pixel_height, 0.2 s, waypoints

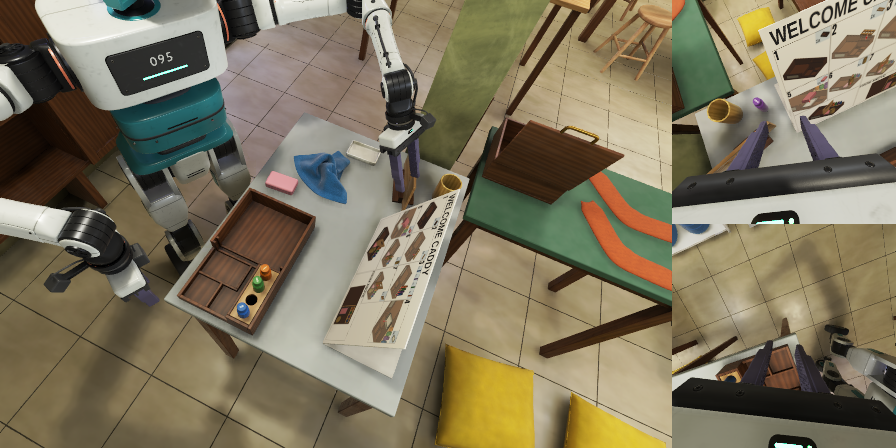R -336 781 272, 0 100 0, -60 0 80, 42. L 270 741 594, 31 91 -29, -67 -1 -74, 60. Base. Camera 935, 9 86 51, 99 -10 0

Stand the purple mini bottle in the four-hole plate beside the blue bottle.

R146290153 L425173196499483497500
